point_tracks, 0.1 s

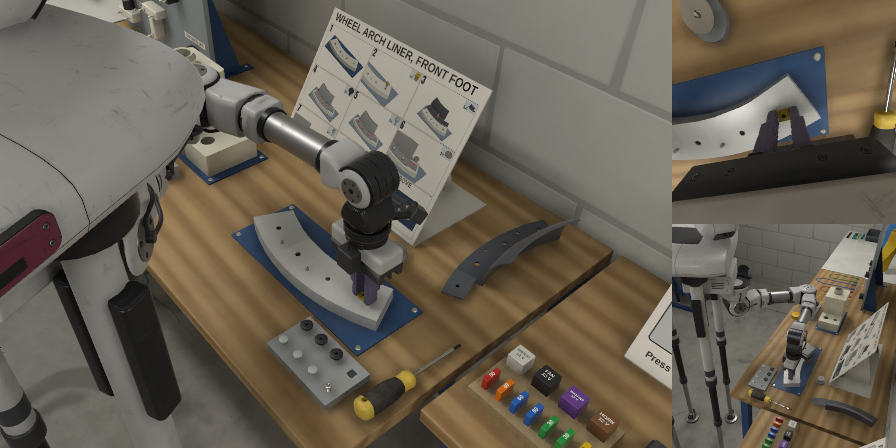R 45 107 1052, 0 75 66, 63 51 -58, 17. Base. Camera 814, 0 -75 -66
0: (365.9, 234.9, 0.973)
1: (356.0, 284.1, 1.063)
2: (371.5, 297.6, 1.041)
base: (0.000, 0.000, 0.000)

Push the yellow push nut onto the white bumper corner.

0: (366.5, 237.0, 0.975)
1: (354.4, 284.2, 1.068)
2: (374.2, 301.3, 1.040)
